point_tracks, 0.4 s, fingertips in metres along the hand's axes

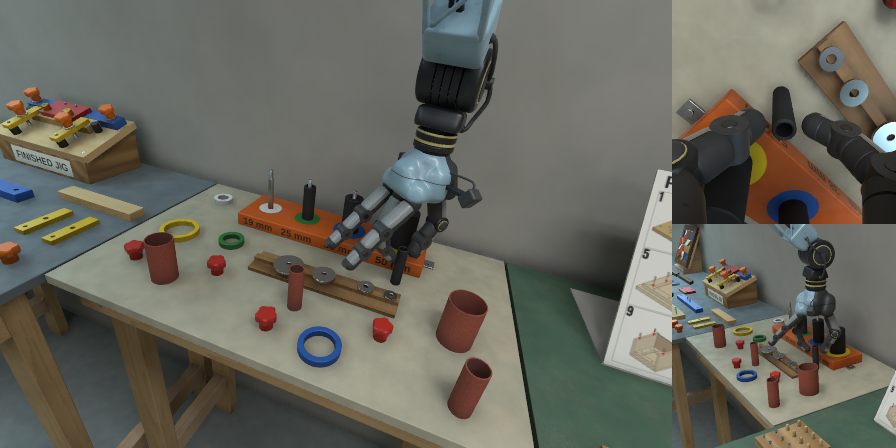R 117 42 582, -15 87 46, -89 9 -46, 28, tips 0 -27 176, 30 125 156, 0 25 178, -30 125 157. Camera 384, 12 -86 -49
0: (421.0, 183.4, 0.526)
1: (413.2, 245.7, 0.593)
2: (391.2, 249.1, 0.571)
3 thumb: (0.000, -0.027, 0.176)
4 index: (0.030, 0.125, 0.156)
5 middle: (0.000, 0.025, 0.178)
6 ring: (-0.030, 0.125, 0.157)

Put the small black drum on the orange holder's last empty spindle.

0: (421.0, 183.6, 0.526)
1: (410.8, 246.3, 0.590)
2: (393.6, 248.9, 0.573)
3 thumb: (0.000, -0.022, 0.176)
4 index: (0.030, 0.124, 0.157)
5 middle: (0.000, 0.020, 0.178)
6 ring: (-0.030, 0.124, 0.157)
